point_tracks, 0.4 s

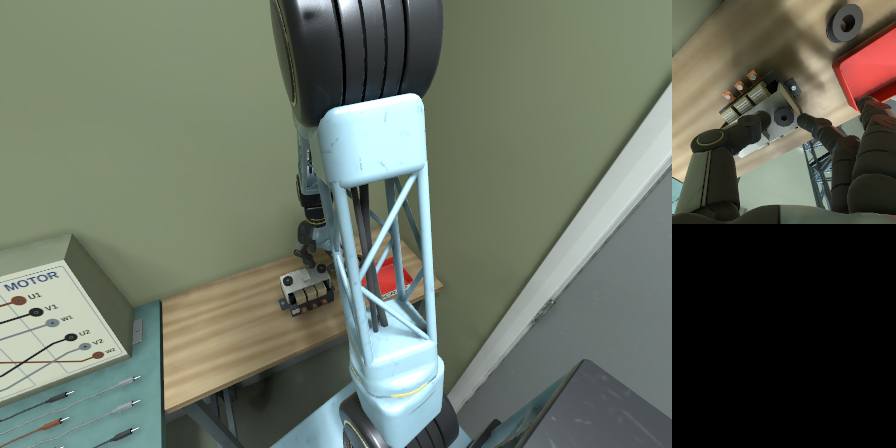R -45 123 875, 2 75 66, 98 13 -17, 35, tips 0 -30 174, 30 103 172, 0 28 177, -30 103 172. Camera 1648, 0 -75 -66
0: (317.9, 234.8, 0.796)
1: (311.4, 262.0, 0.880)
2: (328.9, 264.8, 0.870)
3: (0.000, -0.030, 0.174)
4: (0.030, 0.103, 0.172)
5: (0.000, 0.028, 0.177)
6: (-0.030, 0.103, 0.172)

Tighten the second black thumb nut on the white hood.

0: (318.2, 234.8, 0.794)
1: (311.7, 266.9, 0.864)
2: (328.5, 259.4, 0.885)
3: (0.000, -0.031, 0.176)
4: (0.030, 0.123, 0.158)
5: (0.000, 0.030, 0.178)
6: (-0.030, 0.124, 0.157)
